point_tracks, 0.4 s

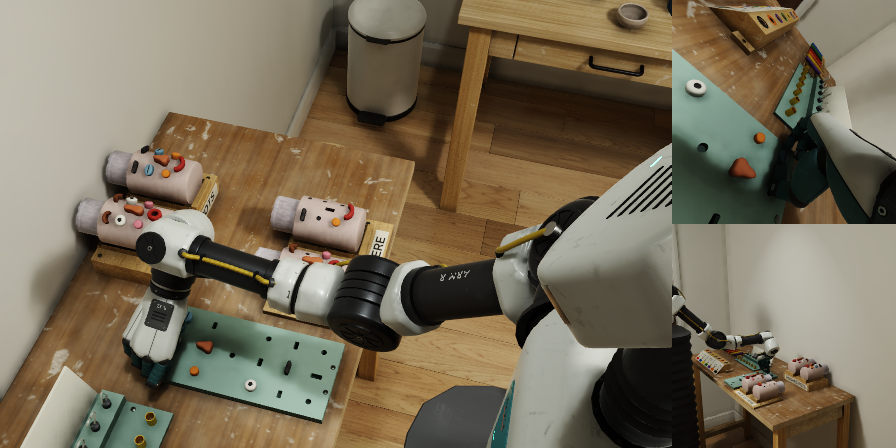R -264 218 1224, -17 62 77, -26 72 -64, 14, tips 18 27 106, 17 67 108, 6 44 74, -10 40 66, -21 39 59. Base. Camera 1107, 1 -62 -78
0: (163.4, 324.5, 1.132)
1: (167.2, 356.2, 1.235)
2: (158.5, 374.6, 1.214)
3: (0.018, 0.027, 0.106)
4: (0.017, 0.067, 0.108)
5: (0.006, 0.044, 0.074)
6: (-0.010, 0.040, 0.066)
7: (-0.021, 0.039, 0.059)
base: (0.000, 0.000, 0.000)

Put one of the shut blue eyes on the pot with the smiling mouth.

0: (163.7, 324.8, 1.133)
1: (166.6, 358.4, 1.234)
2: (159.8, 372.8, 1.217)
3: (0.018, 0.032, 0.107)
4: (0.018, 0.061, 0.108)
7: (-0.021, 0.040, 0.059)
